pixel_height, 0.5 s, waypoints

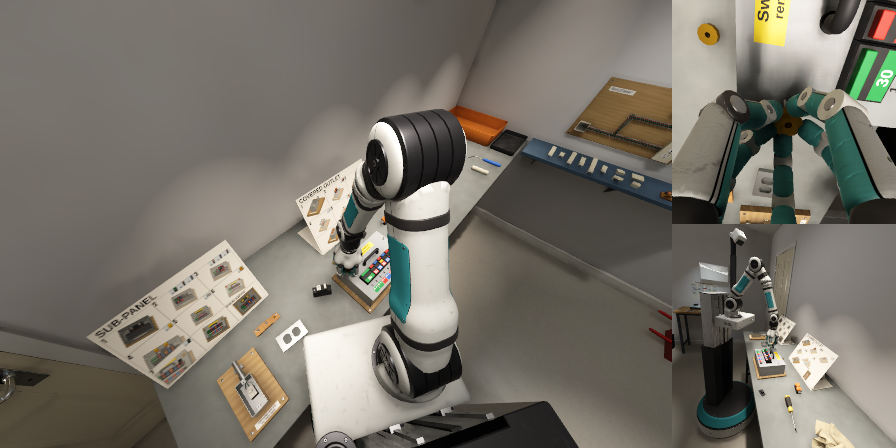R 44 785 422, 0 100 0, 0 0 -100, 19, tips 0 -16 145, 18 -7 147, 12 17 146, -11 13 146, -13 -4 145. Base. Camera 921, 0 77 64, 100 0 0

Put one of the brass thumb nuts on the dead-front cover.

R346268124500500500485t499517489i469515475m482472477r520479481l522507485 B500500500
